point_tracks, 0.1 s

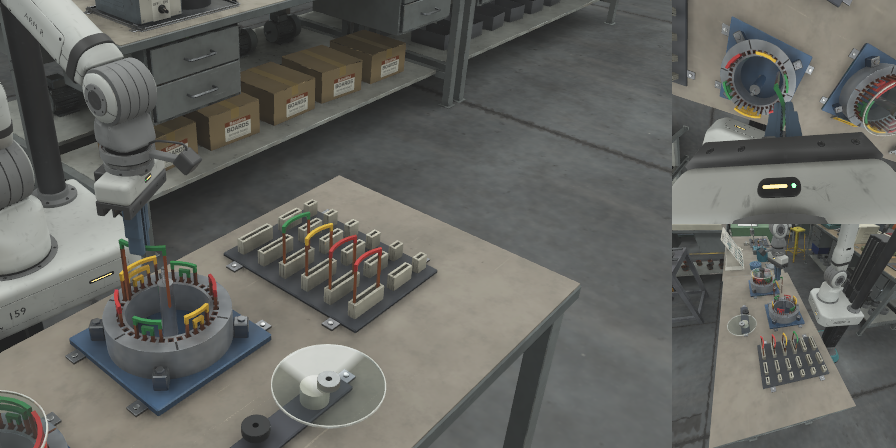R -272 27 1039, -3 85 53, -22 51 -83, 4. Camera 1675, 3 -84 -54
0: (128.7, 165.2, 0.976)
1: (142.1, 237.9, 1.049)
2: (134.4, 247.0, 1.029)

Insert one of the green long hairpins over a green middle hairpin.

0: (126.2, 174.7, 0.974)
1: (139.0, 247.4, 1.046)
2: (132.9, 255.3, 1.029)
